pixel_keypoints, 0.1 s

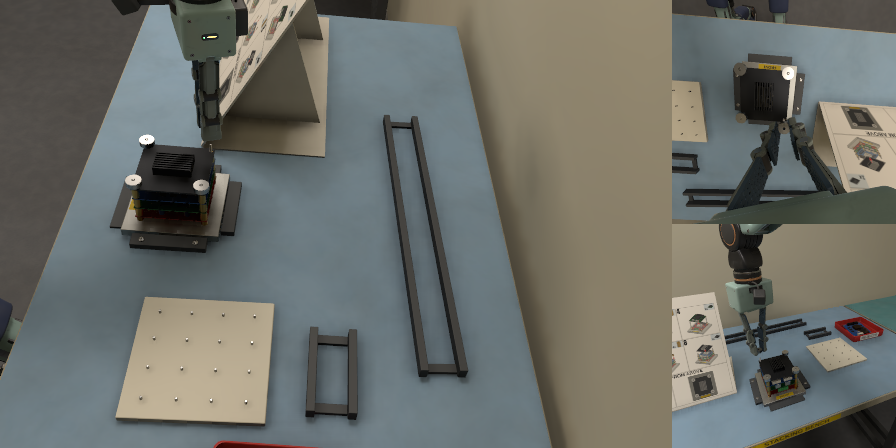R -168 -138 855, -9 67 73, -32 -72 62, 17. Base. Camera 675, 9 -68 -73

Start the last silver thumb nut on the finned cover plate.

R367230506375359508371338502 B500500500
